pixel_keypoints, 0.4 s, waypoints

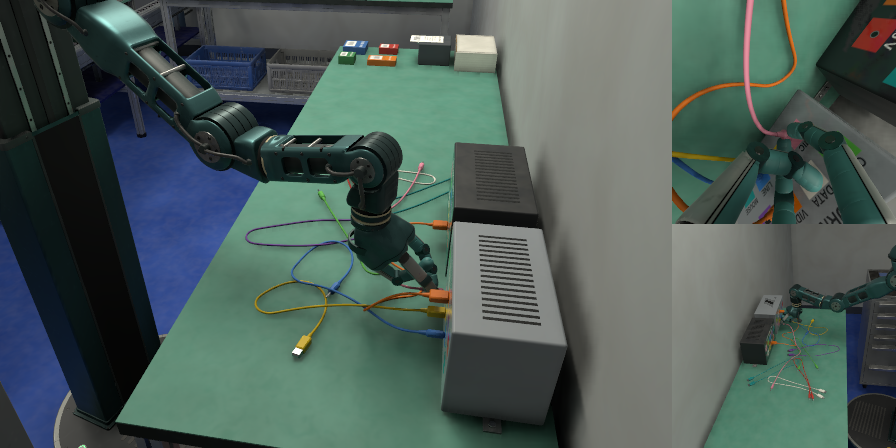R 144 101 896, 63 67 39, 77 -49 -41, 19, tips 0 29 106, 11 6 154, -10 6 154. Base. Camera 1488, -1 -83 -56

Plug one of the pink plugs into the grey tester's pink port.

R546519502585596498597586505t500500500i486492493m513493493 B500500501
